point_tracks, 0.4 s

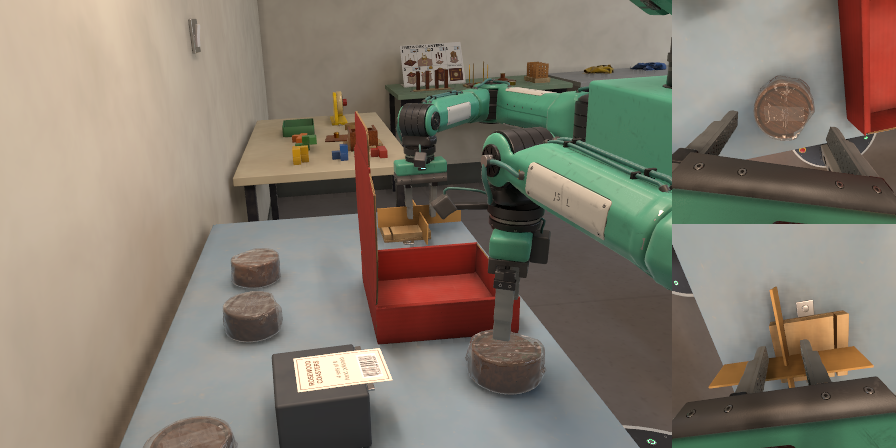R 193 -27 1380, 7 94 32, -100 9 -4, 40. L 229 114 818, 2 94 34, 35 -33 88, 110. Base. Camera 492, -6 -94 -32
0: (418.8, 159.3, 1.341)
1: (433.3, 209.9, 1.381)
2: (407.1, 212.2, 1.378)
10: (513.1, 224.2, 0.777)
11: (510.5, 287.9, 0.875)
12: (500.5, 331.5, 0.761)
base: (0.000, 0.000, 0.000)

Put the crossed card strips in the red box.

0: (419.2, 165.4, 1.345)
1: (433.5, 215.7, 1.385)
2: (407.4, 218.0, 1.383)
10: (513.2, 224.3, 0.777)
11: (510.6, 287.9, 0.875)
12: (500.6, 331.6, 0.760)
base: (0.000, 0.000, -0.001)
